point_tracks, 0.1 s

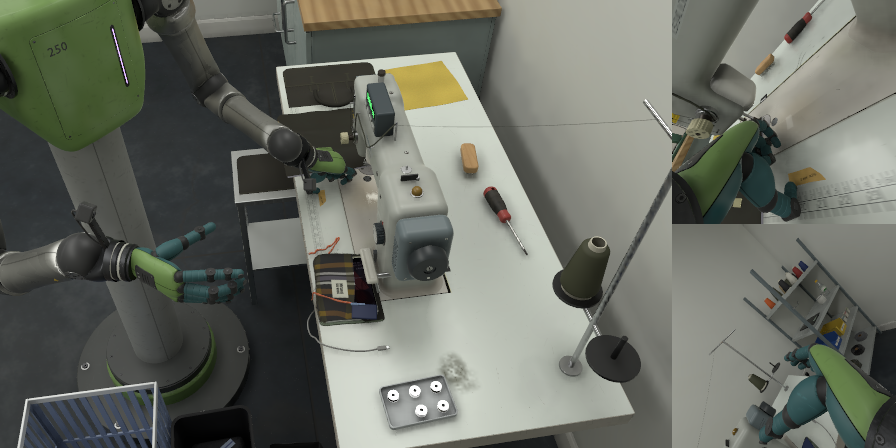R -178 44 1020, 88 -32 35, 47 63 -61, 96, tips 15 -12 123, 21 106 124, 4 106 125, -13 107 122, -28 104 102. L -13 -87 1601, -3 53 85, -93 31 -22, 36, tips 16 -11 109, 16 -79 109, 6 -43 74, -10 -40 66, -21 -39 60. Camera 1127, 1 -67 -74
0: (145.4, 277.7, 0.978)
1: (207.8, 227.3, 1.056)
2: (235.1, 276.3, 0.985)
3: (0.015, -0.012, 0.123)
4: (0.021, 0.106, 0.124)
5: (0.004, 0.106, 0.125)
6: (-0.013, 0.107, 0.122)
7: (-0.028, 0.104, 0.102)
10: (330.7, 157.0, 1.500)
11: (319.1, 190.7, 1.595)
12: (340.2, 184.0, 1.608)
13: (0.016, -0.011, 0.109)
14: (0.016, -0.079, 0.109)
15: (0.006, -0.043, 0.074)
16: (-0.010, -0.040, 0.066)
17: (-0.021, -0.039, 0.060)

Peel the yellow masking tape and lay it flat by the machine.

0: (145.4, 277.7, 0.978)
1: (207.9, 227.3, 1.056)
2: (235.2, 276.3, 0.985)
10: (330.2, 157.7, 1.501)
11: (318.6, 191.3, 1.597)
12: (339.9, 184.6, 1.609)
13: (0.016, -0.010, 0.109)
14: (0.016, -0.080, 0.109)
15: (0.006, -0.043, 0.075)
16: (-0.010, -0.040, 0.067)
